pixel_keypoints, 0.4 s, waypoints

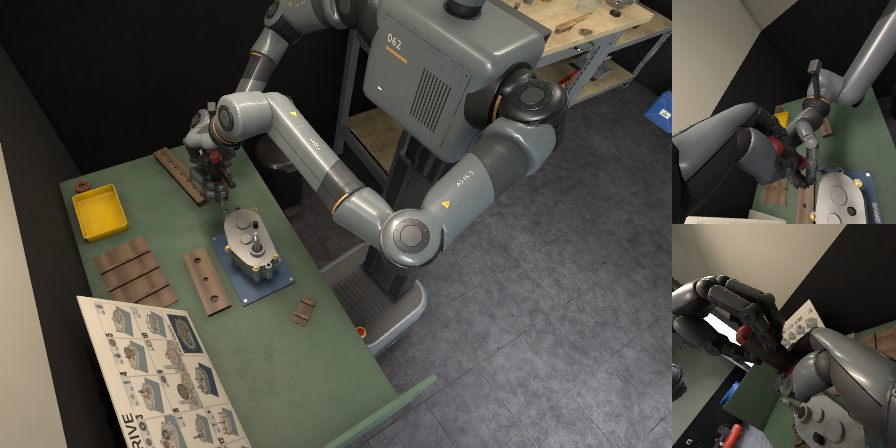R -248 -86 911, 76 58 -30, -64 59 -49, 5, tips 17 36 124, 24 58 124, 6 57 124, -14 58 121. L -261 -131 874, -9 57 82, 88 43 -20, 20, tips 18 -30 122, 25 -65 123, 6 -69 124, -13 -40 63. Base. Camera 1807, 10 -57 -82

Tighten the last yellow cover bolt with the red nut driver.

R356400500t500501500i500500500m500500500r500500500 L369345499379417493378400505t500499500i500501500m500501500r500500500 B500500500
